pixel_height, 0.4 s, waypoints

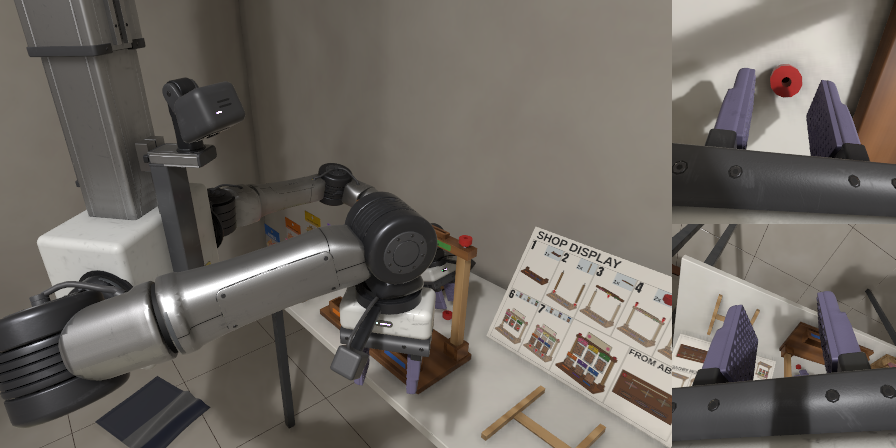R 43 392 417, -1 100 0, -96 0 27, 48. L 264 750 1050, 26 90 -34, -80 0 -60, 42. Camera 801, -2 44 90, 100 4 0

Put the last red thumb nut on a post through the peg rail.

R386369409 L448311022501502501500
